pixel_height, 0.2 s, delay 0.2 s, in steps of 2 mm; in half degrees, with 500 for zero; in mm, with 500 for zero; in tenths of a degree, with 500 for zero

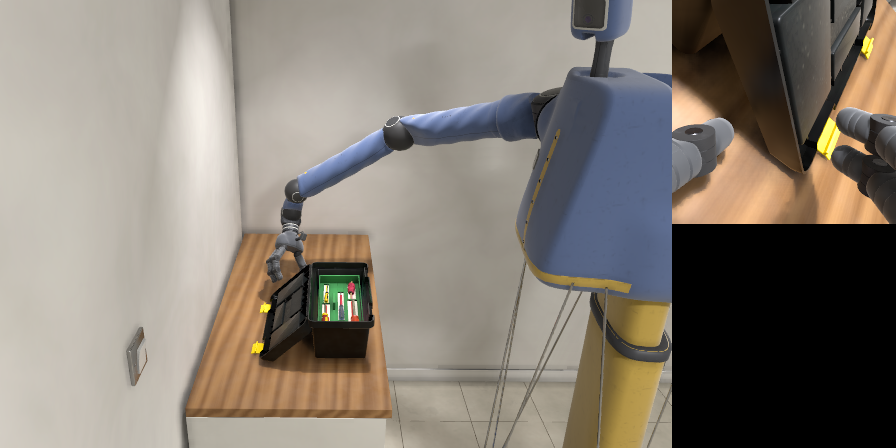R -155 987 1819, 0 64 -76, -76 -49 -42, 73, tips 0 -49 177, 15 47 178, -15 48 178. Base. Camera 1061, 1 39 92, 100 -1 0

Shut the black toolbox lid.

R287281034500500500501t500500500i500500500m500500500 B500500500
